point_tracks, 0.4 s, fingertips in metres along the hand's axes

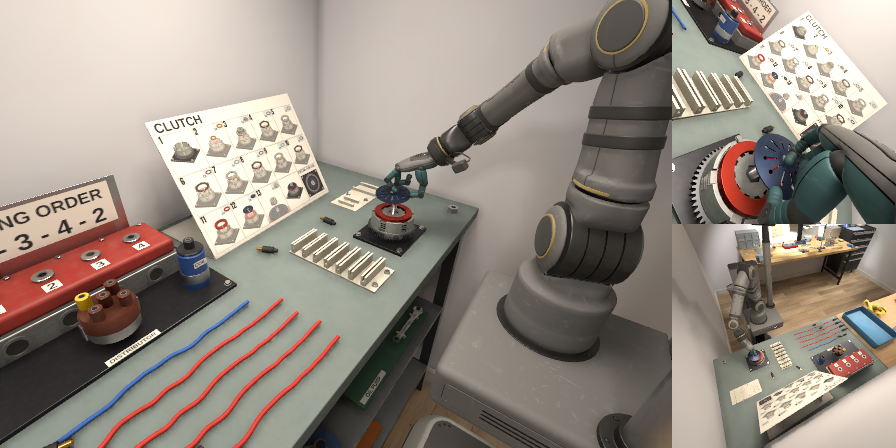R 155 -66 806, -13 83 54, -93 -29 22, 17, tips 14 18 91, 14 59 92, 5 37 53. Base. Camera 452, 3 -86 -51
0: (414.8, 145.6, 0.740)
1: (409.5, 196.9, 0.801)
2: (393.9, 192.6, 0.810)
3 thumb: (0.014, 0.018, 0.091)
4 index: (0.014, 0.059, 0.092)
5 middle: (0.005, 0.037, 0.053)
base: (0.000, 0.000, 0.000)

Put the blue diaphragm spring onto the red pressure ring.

0: (416.3, 153.7, 0.739)
1: (407.4, 203.8, 0.801)
2: (398.0, 201.3, 0.805)
3 thumb: (0.014, 0.022, 0.089)
4 index: (0.014, 0.054, 0.090)
